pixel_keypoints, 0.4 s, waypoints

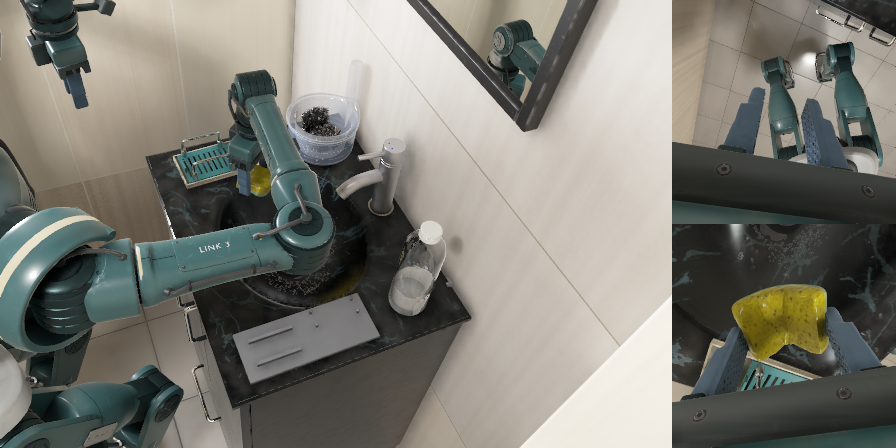R -158 -93 1159, -10 63 77, -41 68 -61, 66. L -435 -219 997, -10 62 78, 54 69 -48, 34. Base. Camera 1758, 9 -62 -78

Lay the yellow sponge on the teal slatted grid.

R394322510411379505382409514 L221209500247317500236290500 B500500500
